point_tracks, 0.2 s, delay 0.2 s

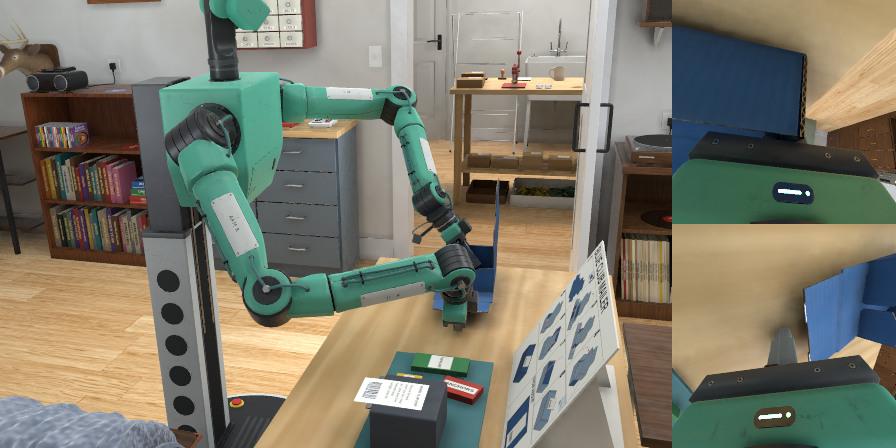R 271 223 1527, 17 66 73, 20 -75 63, 0. L 375 101 1852, 60 80 2, 25 -21 95, 9. Base. Camera 1563, -4 -95 -32
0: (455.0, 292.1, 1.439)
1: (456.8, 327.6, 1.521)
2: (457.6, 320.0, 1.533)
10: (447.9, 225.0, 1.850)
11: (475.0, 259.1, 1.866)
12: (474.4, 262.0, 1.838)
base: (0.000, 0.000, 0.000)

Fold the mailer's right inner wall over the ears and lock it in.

0: (454.8, 291.2, 1.438)
1: (456.6, 326.9, 1.520)
2: (457.4, 319.1, 1.533)
10: (447.9, 226.2, 1.852)
11: (475.4, 260.2, 1.866)
12: (474.8, 262.8, 1.841)
